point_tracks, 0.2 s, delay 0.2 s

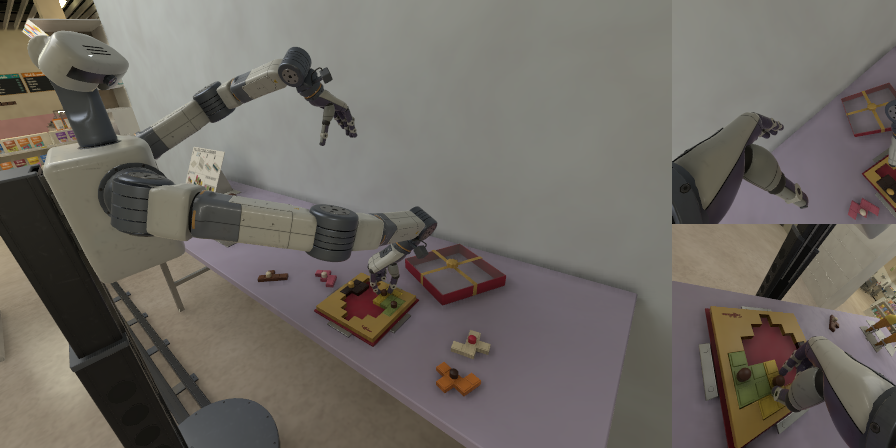R 137 190 926, 11 90 43, -99 10 4, 9, tips 15 29 124, 15 62 126, 7 45 63, -10 42 56, -22 42 51. L 7 -253 938, 11 90 43, -77 35 -53, 96, tips 15 12 123, 21 -106 124, 4 -106 125, -13 -107 122, -28 -104 102. Base. Camera 622, -11 -90 -43
0: (380.7, 253.3, 0.874)
1: (387.7, 288.4, 0.925)
2: (377.5, 289.3, 0.926)
3: (0.015, 0.029, 0.124)
4: (0.015, 0.062, 0.126)
5: (0.007, 0.045, 0.063)
6: (-0.010, 0.042, 0.056)
7: (-0.022, 0.042, 0.051)
10: (333.0, 92.4, 0.886)
11: (321.8, 140.6, 0.907)
12: (352.3, 132.5, 0.969)
13: (0.015, 0.012, 0.123)
14: (0.021, -0.106, 0.124)
15: (0.004, -0.106, 0.125)
16: (-0.013, -0.107, 0.122)
17: (-0.028, -0.104, 0.102)
base: (0.000, 0.000, 0.000)

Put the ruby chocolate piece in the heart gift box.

0: (379.9, 248.4, 0.868)
1: (387.5, 284.0, 0.919)
2: (376.2, 284.9, 0.921)
3: (0.015, 0.027, 0.124)
4: (0.015, 0.067, 0.126)
5: (0.006, 0.043, 0.070)
6: (-0.010, 0.041, 0.062)
7: (-0.022, 0.040, 0.056)
